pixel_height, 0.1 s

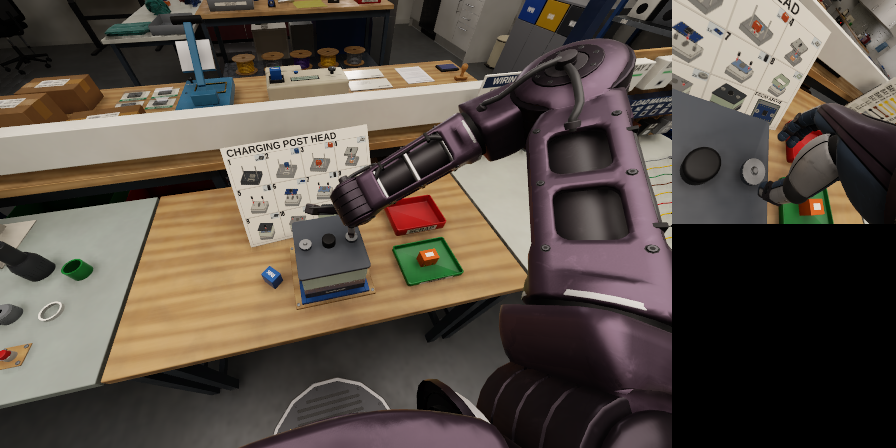R 43 452 359, 0 100 0, 26 0 97, 49, tips 13 10 105, 20 71 106, 5 72 105, -8 34 55, -18 33 50. Base. Head -13 52. Camera 650, 0 78 62, 100 0 0

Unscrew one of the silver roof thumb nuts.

R353223196500500500490t500506499i500497500m500495500r500500500l500500500 B500500500
